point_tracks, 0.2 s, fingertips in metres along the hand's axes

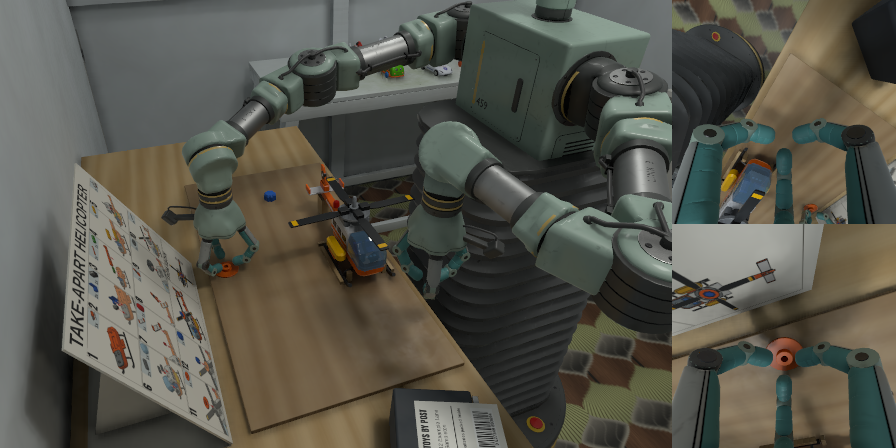R -218 79 1016, -1 81 59, 45 -52 73, 28, tips 0 -22 133, 19 11 132, -19 11 132. L 149 96 833, -3 81 58, -12 58 -81, 22, tips 0 19 133, 17 -10 132, -16 -9 133. Base. Camera 686, 2 -81 -58
0: (217.3, 213.2, 0.946)
1: (217.2, 270.1, 0.998)
2: (232.0, 256.2, 1.033)
3 thumb: (0.000, -0.022, 0.133)
4 index: (0.019, 0.011, 0.132)
5 middle: (-0.019, 0.011, 0.132)
10: (437.4, 222.1, 0.763)
11: (427.0, 291.0, 0.816)
12: (426.4, 273.7, 0.850)
13 thumb: (0.000, 0.019, 0.133)
14 index: (0.017, -0.010, 0.132)
15 middle: (-0.016, -0.009, 0.133)
base: (0.000, 0.000, 0.000)

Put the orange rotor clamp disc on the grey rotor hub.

0: (218.5, 219.3, 0.955)
1: (217.9, 275.3, 1.008)
2: (232.5, 261.6, 1.043)
10: (437.3, 222.2, 0.763)
11: (427.0, 291.2, 0.816)
12: (426.4, 273.7, 0.851)
